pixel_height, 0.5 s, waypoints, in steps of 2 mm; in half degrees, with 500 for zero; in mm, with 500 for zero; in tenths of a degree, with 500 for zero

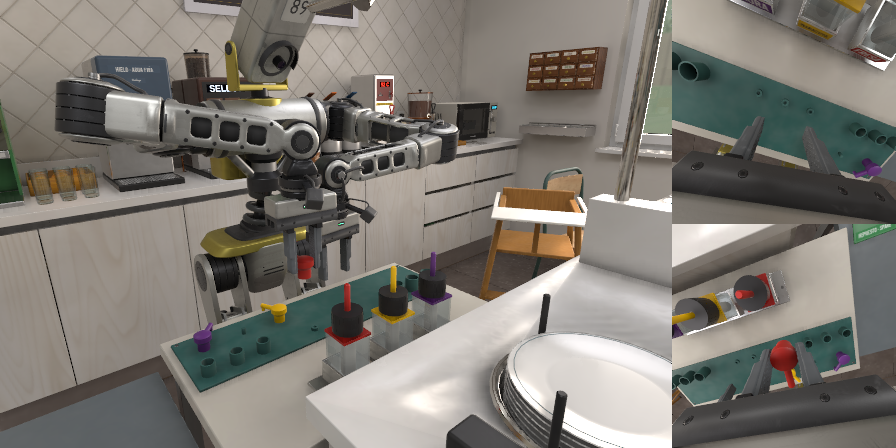R -62 274 657, 0 100 0, -85 0 -53, 32. L -12 355 810, 0 100 0, -71 0 -70, 54. Base. Camera 1279, -1 30 95, 100 2 0

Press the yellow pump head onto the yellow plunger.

R344256517500491500490 L315276441501464501500 B500500500
